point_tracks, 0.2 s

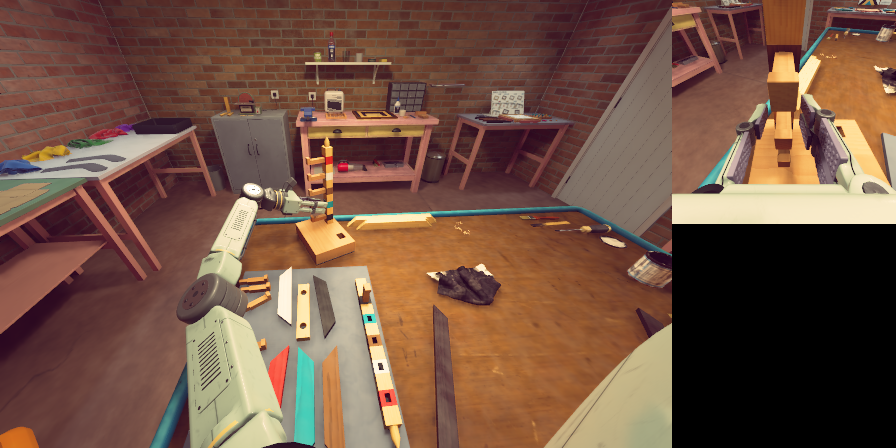R -66 -74 846, 83 4 56, 47 52 -72, 41. Base. Head -29 36. Camera 579, 0 -81 -58
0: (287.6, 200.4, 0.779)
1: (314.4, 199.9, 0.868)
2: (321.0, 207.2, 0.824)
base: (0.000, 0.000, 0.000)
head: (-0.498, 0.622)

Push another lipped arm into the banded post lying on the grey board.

0: (274.4, 199.7, 0.755)
1: (303.8, 202.1, 0.840)
2: (307.8, 207.4, 0.811)
head: (-0.496, 0.622)
